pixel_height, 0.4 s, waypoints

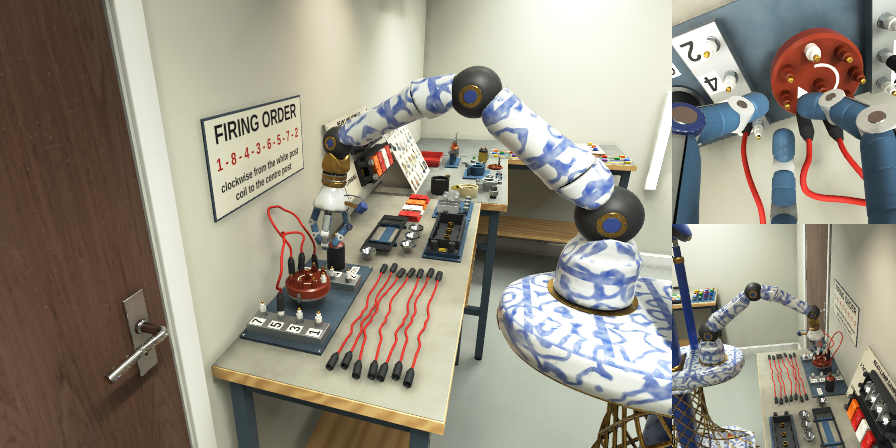R -35 453 1011, -14 99 -5, -92 -15 -37, 24, tips 0 -21 145, 17 10 145, -17 10 145. Base. Camera 623, -1 37 93, 100 3 0

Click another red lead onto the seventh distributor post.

R341254155477548498505t500499501i502502501m498502501 B500500500
